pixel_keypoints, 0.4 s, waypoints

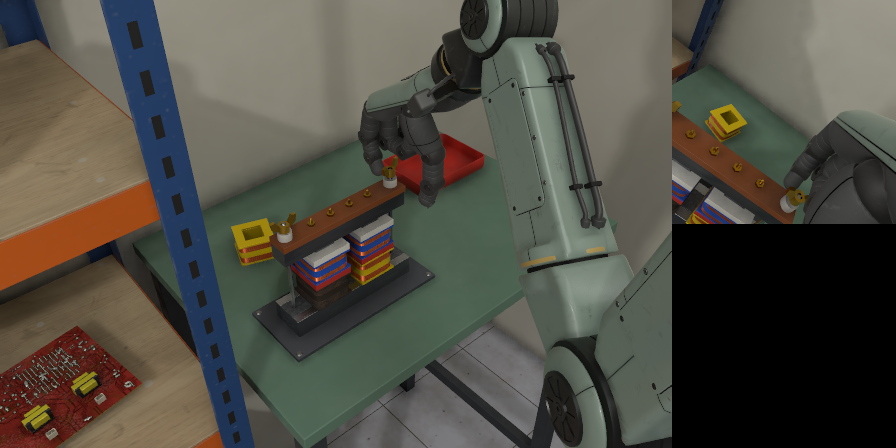R 80 -56 812, 6 79 61, -61 -45 65, 46, tips 19 12 147, 19 100 149, 8 52 90, -13 48 80. Base. Camera 1440, -6 -79 -61

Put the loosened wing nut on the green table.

R557282528572422535542402516t503513481i502487482m500501500r499500500 B500500500
